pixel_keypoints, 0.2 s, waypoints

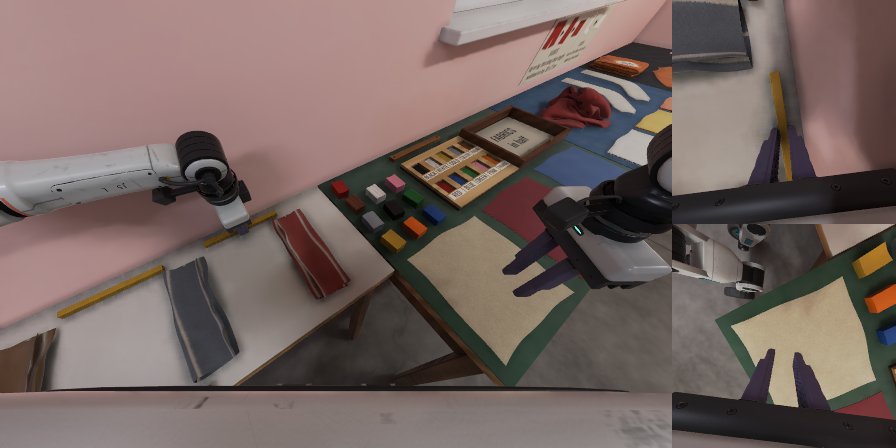R 323 99 397, 0 62 79, -1 -79 62, 30. L -242 7 571, -16 41 90, -53 -81 27, 15. Base. Head 0 52. Camera 1272, 0 -61 -79

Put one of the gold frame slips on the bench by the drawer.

R737526501 L392466492402495492407508495 B500500500
